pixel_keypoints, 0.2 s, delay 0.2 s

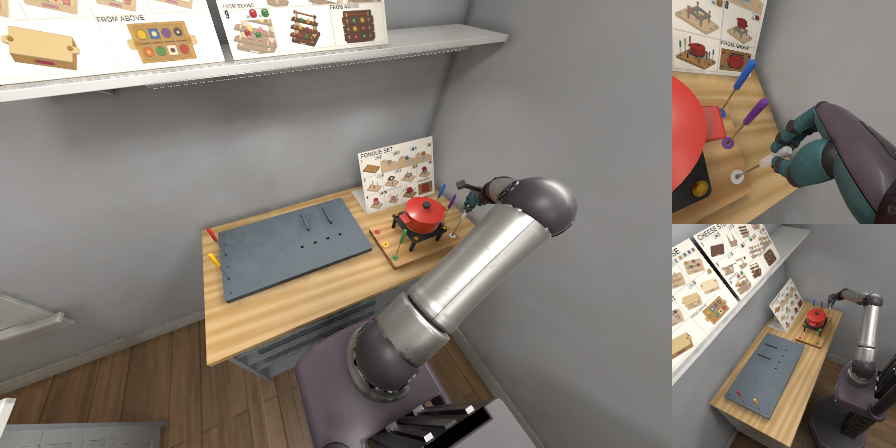R 525 -62 890, 3 62 79, 39 -73 56, 3, tips 15 37 124, 24 54 126, 6 57 125, -10 38 59, -21 39 54. Base. Camera 832, 0 -65 -76

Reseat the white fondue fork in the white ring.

R651432464634468473634465466t501511496i498494498m500495498r500500499l501500500 B500500500
